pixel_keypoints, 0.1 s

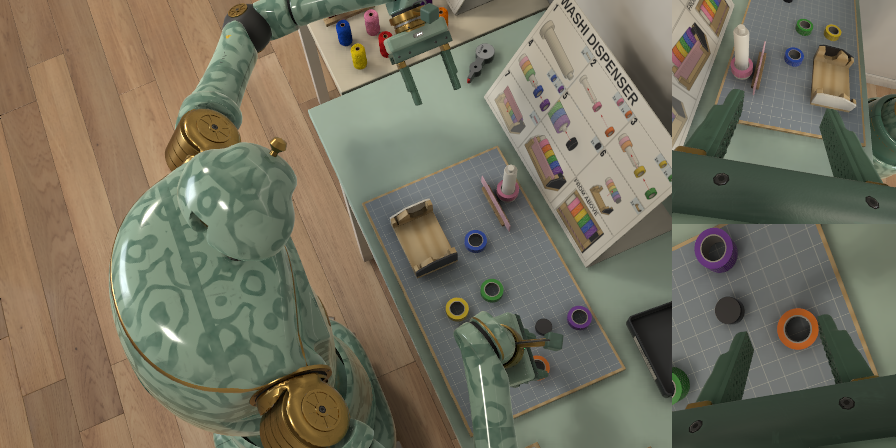R 342 228 1391, 57 23 79, 21 89 -41, 56. L 184 -244 1479, 37 91 17, -92 38 -4, 66. Base. Camera 1469, -13 -40 -91

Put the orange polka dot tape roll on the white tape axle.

R672691497693671497707734497 L575208501 B500500500
